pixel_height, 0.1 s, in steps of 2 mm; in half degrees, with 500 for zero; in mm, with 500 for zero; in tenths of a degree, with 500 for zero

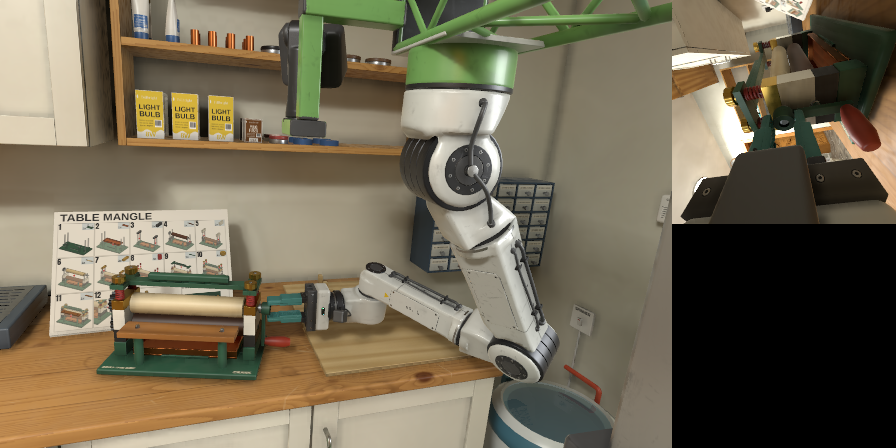R -115 403 853, -97 0 -23, 0 100 0, 27. Base. Camera 1423, 1 23 97, 100 -6 0

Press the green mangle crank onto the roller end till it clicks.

R268308510500500500488 B500500500
